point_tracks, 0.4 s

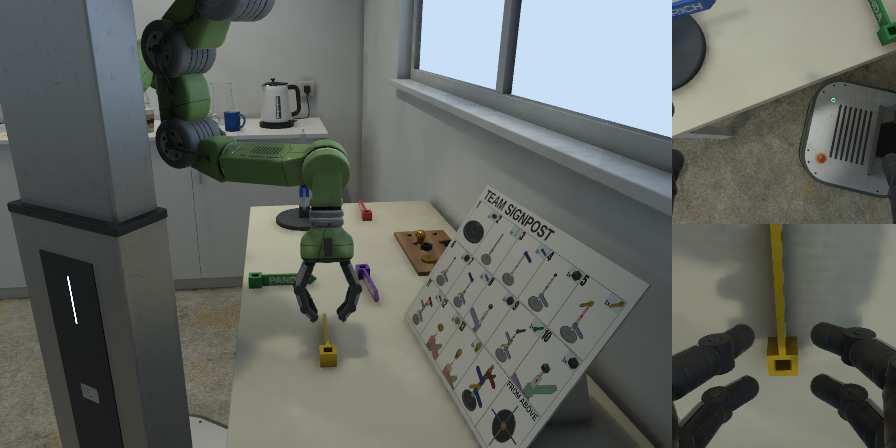R -14 153 936, 1 100 8, 100 -2 6, 33, tips 19 -25 147, 18 24 147, -18 25 147, -18 -25 146. L -321 -183 1322, 50 85 18, -27 36 -89, 126, tips 18 74 147, 18 -74 147, -18 -74 147, -18 74 147. Base. Camera 538, 0 -94 -34
0: (325.8, 242.1, 0.927)
1: (311.7, 310.5, 0.935)
2: (341.8, 309.7, 0.938)
3: (0.019, -0.025, 0.147)
4: (0.018, 0.024, 0.147)
5: (-0.018, 0.025, 0.147)
6: (-0.018, -0.025, 0.146)
10: (178.7, 106.3, 1.300)
11: (190.3, 156.4, 1.257)
12: (219.3, 142.7, 1.387)
13: (0.018, 0.074, 0.147)
14: (0.018, -0.074, 0.147)
15: (-0.018, -0.074, 0.147)
16: (-0.018, 0.074, 0.147)
base: (0.000, 0.000, 0.000)

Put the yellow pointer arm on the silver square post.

0: (324.2, 244.1, 0.929)
1: (310.6, 312.8, 0.933)
2: (340.6, 311.8, 0.937)
3: (0.019, -0.024, 0.147)
6: (-0.018, -0.025, 0.147)
10: (178.7, 106.3, 1.299)
11: (190.3, 156.4, 1.256)
12: (219.3, 142.7, 1.387)
